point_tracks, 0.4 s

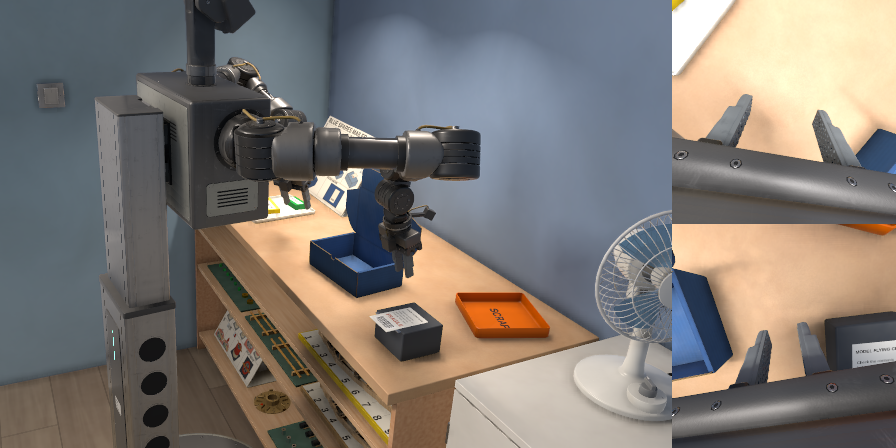R 170 113 1656, 16 86 49, 54 34 -77, 30. L -123 -68 2104, 15 76 63, 86 21 -46, 68. Base. Camera 1629, 6 -93 -36
0: (397.6, 227.2, 1.597)
1: (396.9, 264.3, 1.675)
2: (409.3, 272.2, 1.636)
10: (288.7, 170.9, 2.028)
11: (307.9, 204.3, 2.083)
12: (284.6, 198.9, 2.124)
base: (0.000, 0.000, 0.000)

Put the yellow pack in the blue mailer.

0: (397.4, 227.5, 1.597)
1: (396.8, 264.6, 1.675)
2: (409.3, 272.5, 1.637)
10: (282.6, 162.3, 2.103)
11: (299.0, 193.7, 2.171)
12: (273.2, 191.0, 2.189)
